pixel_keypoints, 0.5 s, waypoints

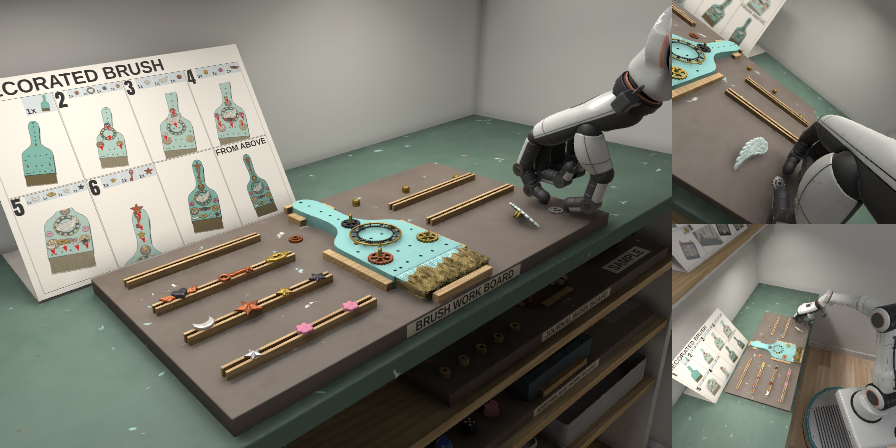R 338 -25 942, 3 90 43, -64 -32 70, 9, tips 24 45 154, 25 89 156, 9 62 105, -14 57 94, -30 55 85. Base. Camera 1205, -4 -91 -41

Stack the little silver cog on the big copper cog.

R727368502724484504711477500t500505500i500497500m500500500r500500500l500499500 B500500500
